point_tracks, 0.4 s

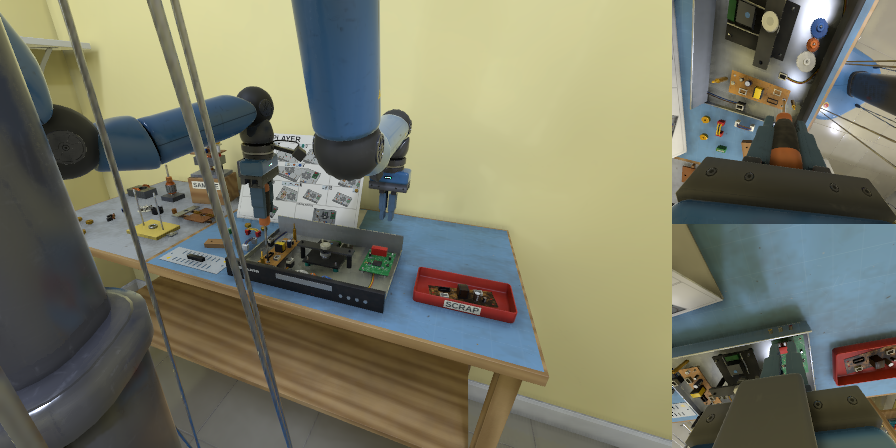R 134 -25 806, -1 90 43, 93 16 -33, 11. L -167 -33 710, -2 90 43, -19 41 -89, 29. Base. Camera 436, 1 -90 -43
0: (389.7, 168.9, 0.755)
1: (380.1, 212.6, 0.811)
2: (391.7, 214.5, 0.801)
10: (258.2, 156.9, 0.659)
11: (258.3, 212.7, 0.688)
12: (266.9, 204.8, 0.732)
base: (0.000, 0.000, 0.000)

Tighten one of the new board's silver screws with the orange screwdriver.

0: (389.8, 169.0, 0.756)
1: (380.1, 212.7, 0.813)
2: (391.7, 214.5, 0.803)
10: (257.8, 159.4, 0.661)
11: (259.7, 212.2, 0.704)
12: (265.3, 209.2, 0.720)
